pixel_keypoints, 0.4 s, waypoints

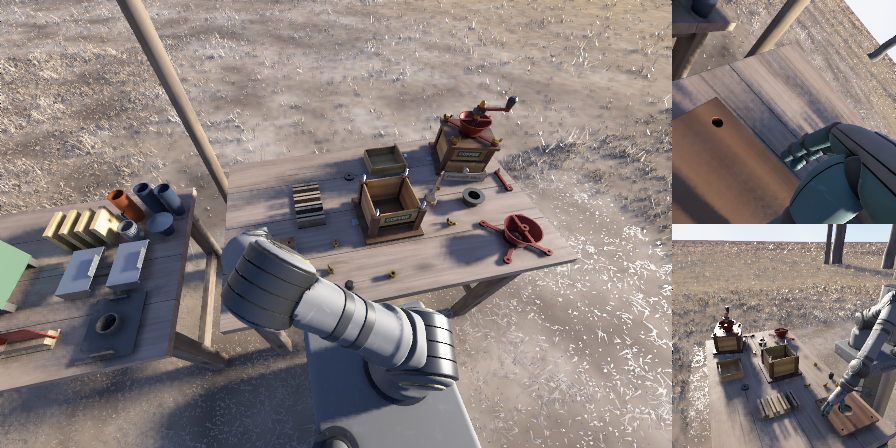R -224 77 803, 0 59 81, -20 -79 57, 74, tips 13 -4 105, 18 83 106, 3 84 105. Base. Head -11 54. Camera 1526, 0 -58 -81

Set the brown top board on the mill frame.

R420504508430555511429520503t500500500i500500500m500499500 B500500500 E500499
